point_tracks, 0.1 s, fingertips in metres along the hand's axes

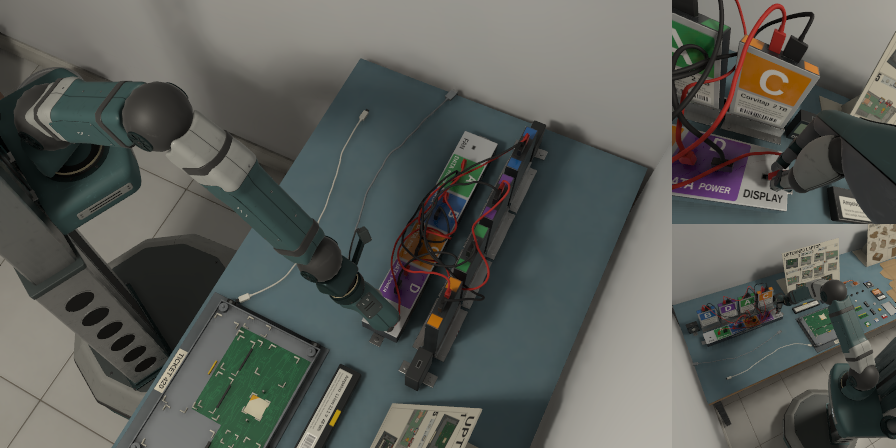R 92 168 1442, 16 20 97, 67 70 -25, 0, tips 8 34 126, 17 49 125, 6 44 65. Base. Camera 1431, -7 -44 -89
0: (377.1, 306.6, 1.326)
1: (380.2, 308.8, 1.445)
2: (387.5, 316.6, 1.440)
3 thumb: (0.008, 0.034, 0.126)
4 index: (0.017, 0.049, 0.125)
5 middle: (0.006, 0.044, 0.065)
base: (0.000, 0.000, 0.000)

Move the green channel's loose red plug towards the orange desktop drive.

0: (377.2, 307.2, 1.329)
1: (380.3, 309.3, 1.447)
2: (387.5, 317.0, 1.442)
3 thumb: (0.016, 0.049, 0.123)
4 index: (0.018, 0.042, 0.122)
